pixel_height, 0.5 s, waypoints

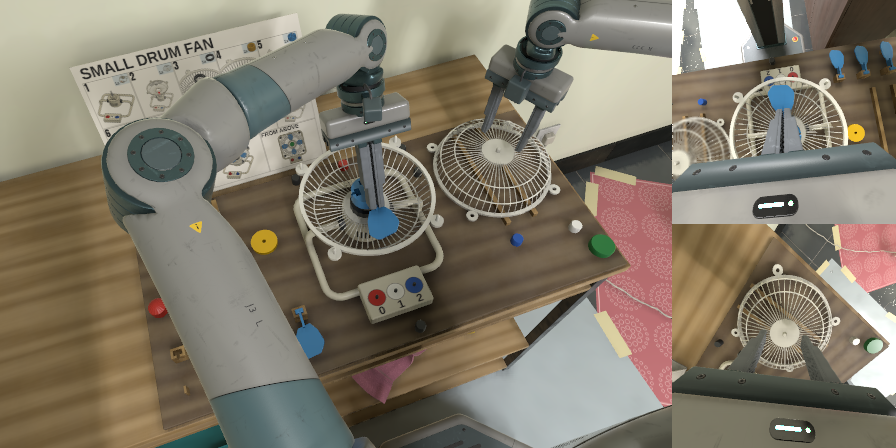R 307 724 630, 0 100 0, 75 0 -66, 64. L 48 681 455, 13 91 -39, -95 0 -32, 3. Base. Camera 849, -2 86 51, 100 2 0

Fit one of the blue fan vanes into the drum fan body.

R503133125500500500500 L374202156500500500498 B500500500
